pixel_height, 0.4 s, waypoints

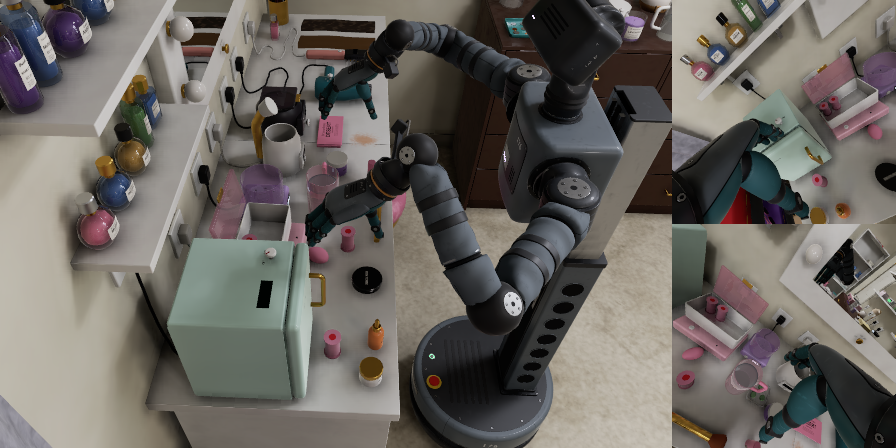R 31 753 1070, 0 100 0, -100 0 5, 96, tips 15 -12 123, 21 106 124, 4 106 125, -13 107 122, -28 104 102. L 19 713 654, 0 100 0, 100 0 -4, 96, tips 15 12 123, 21 -106 124, 4 -106 125, -13 -107 122, -28 -104 102. Camera 1052, 0 73 69, 100 0 0

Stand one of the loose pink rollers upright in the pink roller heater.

R347124269500500500500 L345242308500500500500
